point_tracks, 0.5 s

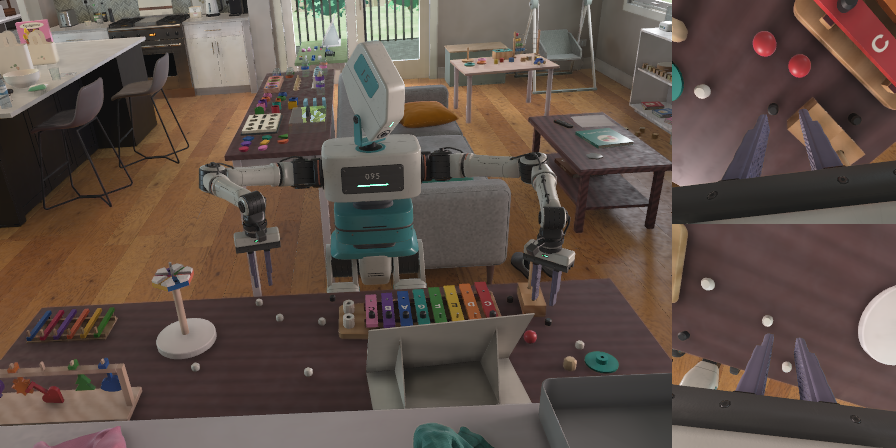R -219 173 1792, 7 89 44, -98 14 -13, 29. L 601 213 1725, 7 89 45, -74 -26 62, 41. Base. Camera 1830, -7 -89 -45
0: (257.2, 245.5, 1.739)
1: (270.3, 279.3, 1.796)
2: (254.1, 281.8, 1.789)
10: (546.9, 261.1, 1.671)
11: (532.9, 293.3, 1.744)
12: (553.2, 300.4, 1.706)
base: (0.000, 0.000, 0.000)

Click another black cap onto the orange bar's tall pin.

10: (552.4, 271.5, 1.675)
11: (537.4, 305.3, 1.740)
12: (559.7, 308.7, 1.718)
